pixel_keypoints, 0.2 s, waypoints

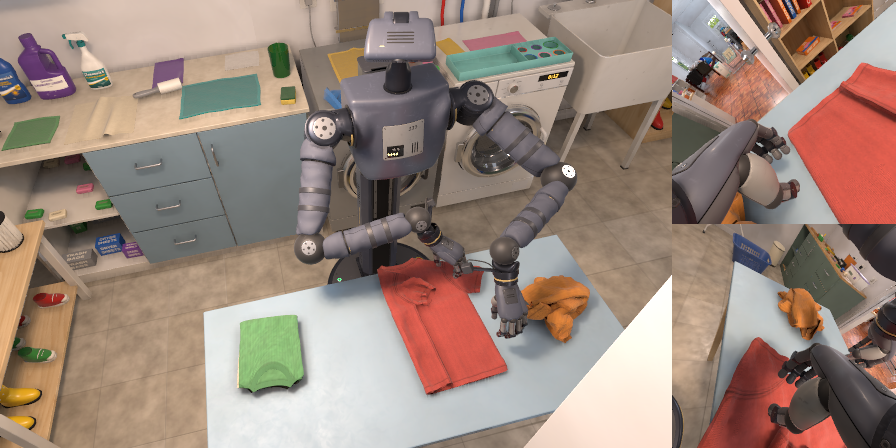R 344 126 1407, 6 66 75, 95 20 -25, 38, tips 15 21 124, 21 73 125, 4 73 125, -13 73 122, -28 75 110. L 448 277 1266, 6 66 75, -14 -74 66, 37, tips 14 -21 124, 21 -73 125, 4 -73 125, -13 -74 122, -28 -76 109. Base. Camera 1237, -6 -66 -75

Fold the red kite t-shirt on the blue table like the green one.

R623521505608555504626560505t500500500i500499500m500500500r500500500l500500500 L671626492657644494666676490t500500500i500502500m500500500r500500500l500502500 B500500500
